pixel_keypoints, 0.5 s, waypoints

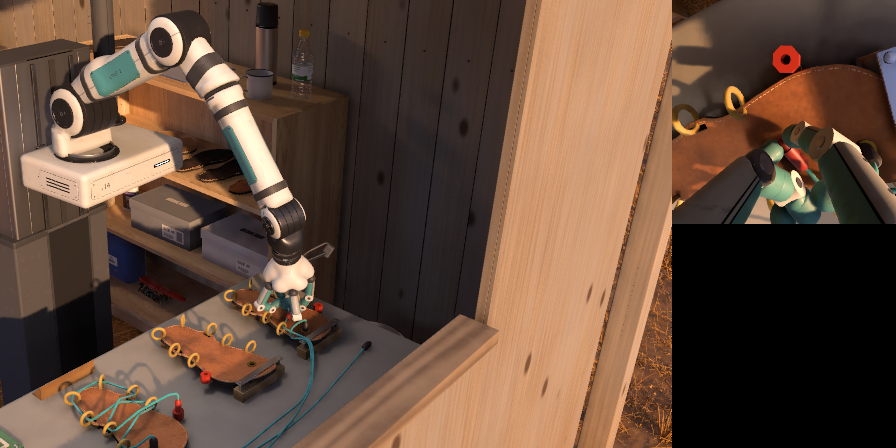R -96 181 1766, 3 77 64, -38 60 -70, 37, tips 0 26 107, 10 -3 149, 16 22 108, -16 22 108, -8 -2 147. Base. Camera 975, 7 -90 -43

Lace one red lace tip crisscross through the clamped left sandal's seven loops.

R452564504461615501450638504t500499500i493501497m500499500r500500500l504500498 B501500500
